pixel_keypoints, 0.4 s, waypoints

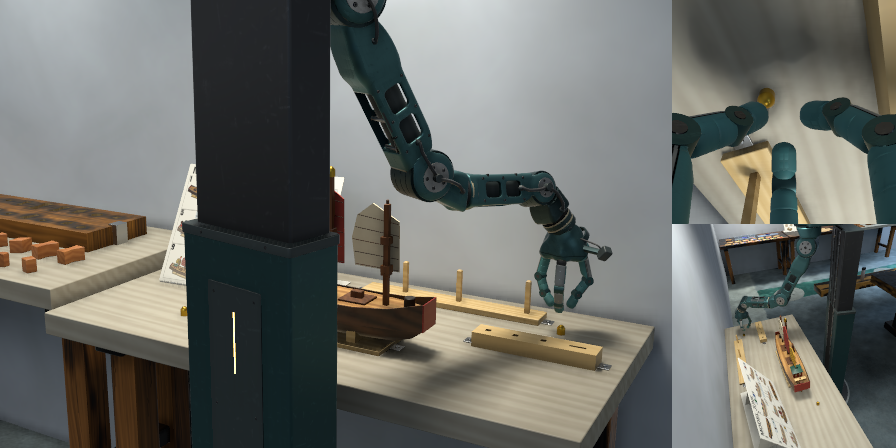R 448 155 1747, -1 97 24, -98 3 -17, 27, tips 0 -21 152, 19 11 153, -19 11 152. Base. Camera 1377, 0 -97 -24

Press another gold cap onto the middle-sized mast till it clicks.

R726527499734612499709615499t500500500i500500500m500500500 B513500500
